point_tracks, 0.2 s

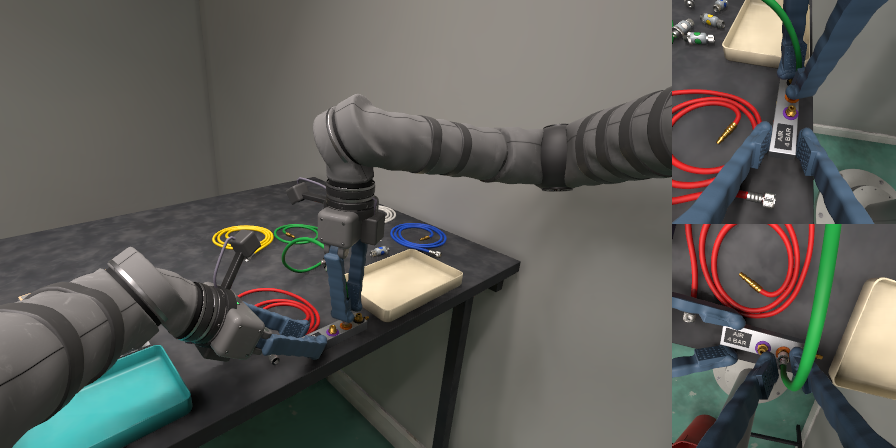R 16 121 599, -2 92 39, 45 -34 82, 14. L -42 161 574, 63 36 69, 61 32 -72, 27. Camera 396, 1 -92 -39
0: (348.2, 230.7, 0.552)
1: (340.7, 311.4, 0.585)
2: (350.7, 299.7, 0.613)
10: (237.1, 321.2, 0.491)
11: (314.6, 346.3, 0.557)
12: (296.1, 329.0, 0.591)

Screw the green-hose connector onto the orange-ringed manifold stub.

0: (347.3, 230.8, 0.552)
1: (347.5, 312.3, 0.584)
2: (344.1, 299.0, 0.615)
10: (237.2, 321.0, 0.491)
11: (309.2, 341.0, 0.566)
12: (301.2, 333.4, 0.581)
